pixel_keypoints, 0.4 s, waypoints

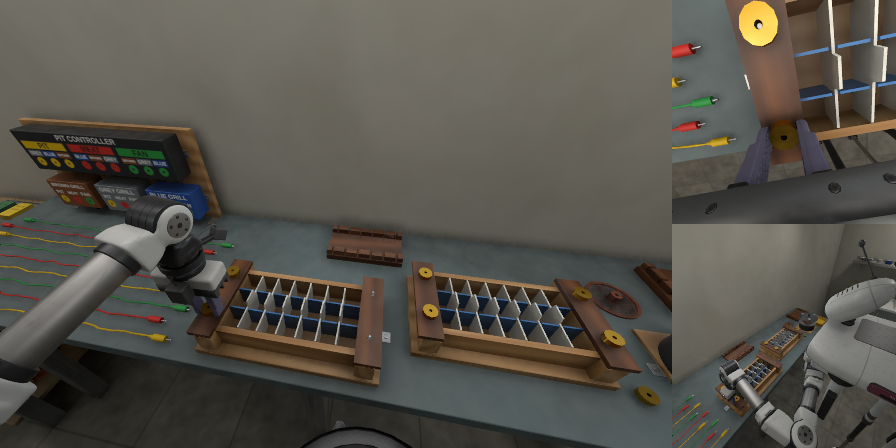R -258 169 514, 0 78 62, 99 9 -11, 29. Base. Camera 1409, 0 -78 -63

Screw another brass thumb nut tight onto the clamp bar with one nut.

R351563500357623496388623504 B500500500
